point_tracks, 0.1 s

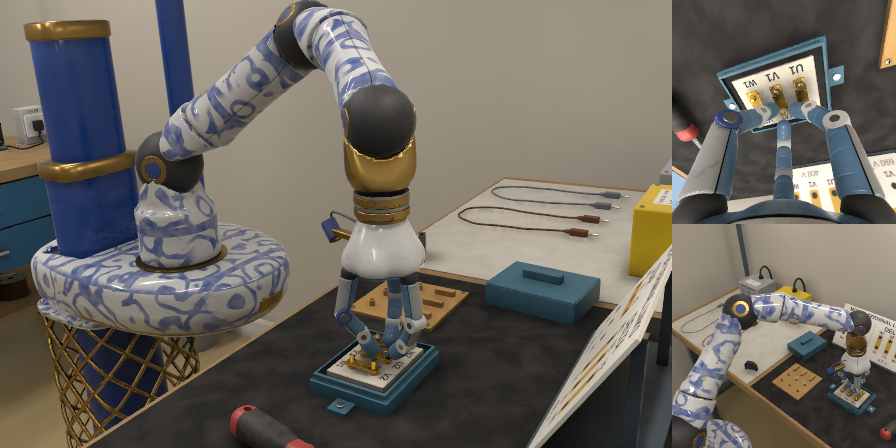R 57 134 726, 5 95 30, 99 -10 14, 15, tips 0 -15 147, 13 8 147, -13 8 146. Base. Camera 402, -5 -95 -31
0: (381.9, 241.2, 0.689)
1: (370.3, 342.8, 0.723)
2: (400.1, 339.0, 0.728)
3: (0.000, -0.015, 0.147)
4: (0.013, 0.008, 0.147)
5: (-0.013, 0.008, 0.146)
base: (0.000, 0.000, 0.000)

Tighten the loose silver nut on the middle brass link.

0: (382.4, 241.8, 0.689)
1: (373.6, 346.5, 0.716)
2: (396.8, 336.5, 0.735)
4: (0.013, 0.007, 0.147)
5: (-0.013, 0.007, 0.146)
